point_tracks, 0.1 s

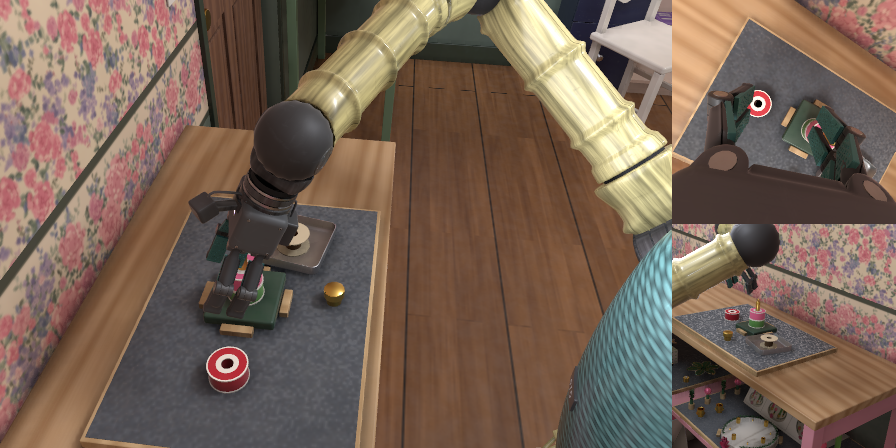R -145 74 770, -42 72 55, -13 -65 75, 80. Camera 730, 2 -75 -66
0: (257.1, 213.0, 0.704)
1: (224.5, 308.2, 0.733)
2: (225.7, 252.9, 0.808)

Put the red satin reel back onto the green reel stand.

0: (255.2, 253.2, 0.706)
1: (223.9, 348.0, 0.732)
2: (221.3, 289.6, 0.807)
